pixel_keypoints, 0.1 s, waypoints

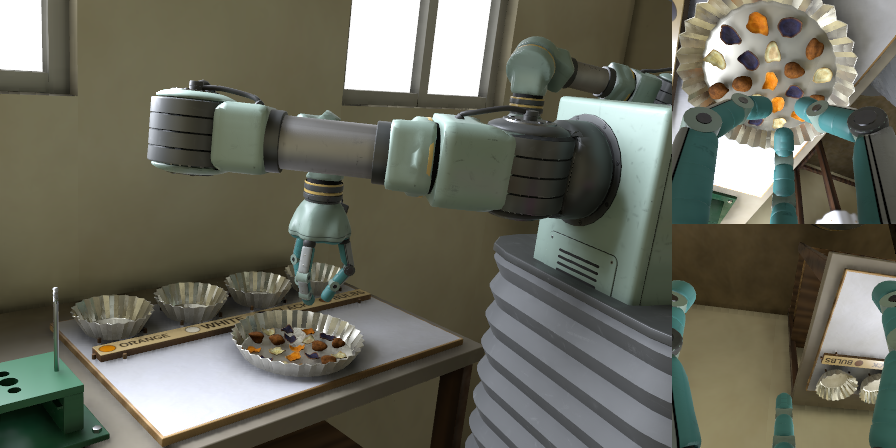R 326 -53 1206, -9 97 24, -94 -1 -33, 142, tips 0 -82 147, 71 41 147, -71 41 147. L -34 108 1025, -9 97 24, 98 5 17, 23, tips 0 19 146, 17 -10 146, -17 -10 146. Base. Camera 468, 9 -97 -24

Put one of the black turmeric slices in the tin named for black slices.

R684359500710457500636454500 L486518489491630489466629489t500500500i500501501m500500501 B500500500
